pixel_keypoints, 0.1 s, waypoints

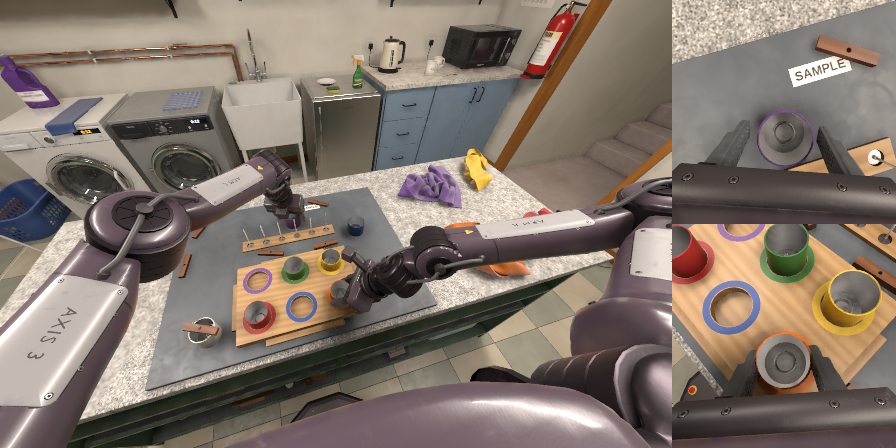R 12 175 583, -52 39 76, 41 -67 62, 55. L -152 -25 778, 4 39 92, 99 7 -8, 76. Base. Camera 599, 0 -68 -73

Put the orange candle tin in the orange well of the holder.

R533589503497623498510581509 L447461501464488503448486498 B500500500
